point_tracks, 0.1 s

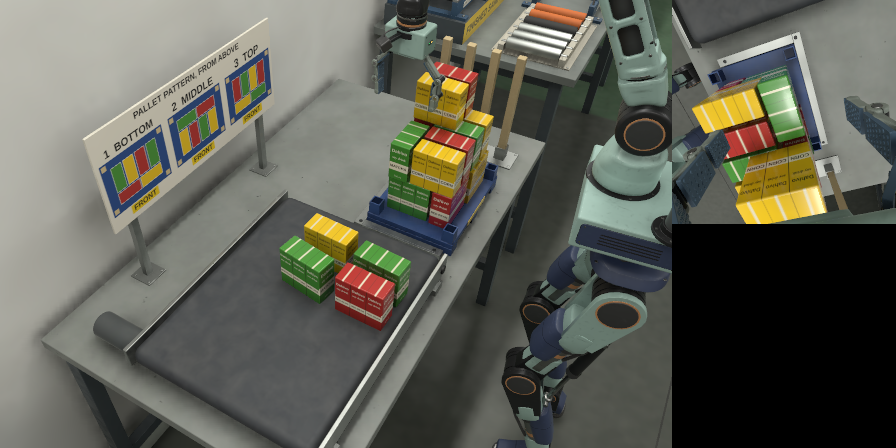R 159 -288 1427, 1 72 70, -84 -37 40, 127. Base. Camera 1065, 0 -73 -69
0: (408.3, 49.6, 1.343)
1: (433.4, 106.9, 1.398)
2: (376.9, 88.0, 1.456)
base: (0.000, 0.000, 0.000)

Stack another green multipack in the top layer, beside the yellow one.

0: (391.4, 66.9, 1.327)
1: (416.7, 124.6, 1.381)
2: (360.8, 103.9, 1.440)
